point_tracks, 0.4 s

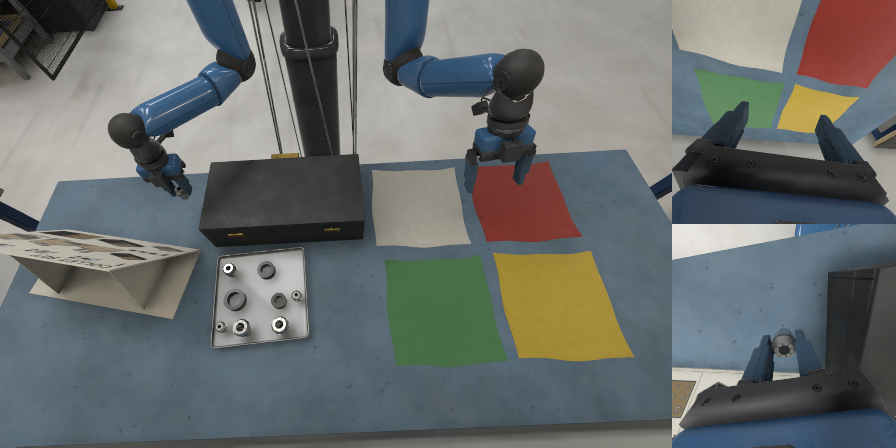R -436 -96 853, 4 46 89, 100 -9 0, 32. L 344 -93 664, 18 71 69, 98 -16 -9, 94. Base. Camera 788, -4 -46 -89
0: (155.5, 161.2, 0.746)
1: (170.2, 189.6, 0.853)
2: (188.8, 187.9, 0.853)
10: (504.0, 129.7, 0.582)
11: (519.9, 175.6, 0.659)
12: (466.1, 184.6, 0.669)
base: (0.000, 0.000, 0.000)

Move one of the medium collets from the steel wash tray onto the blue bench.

0: (166.5, 173.0, 0.794)
1: (180.7, 198.3, 0.900)
2: (194.9, 197.1, 0.901)
10: (504.1, 129.6, 0.582)
11: (520.0, 175.6, 0.659)
12: (466.2, 184.5, 0.669)
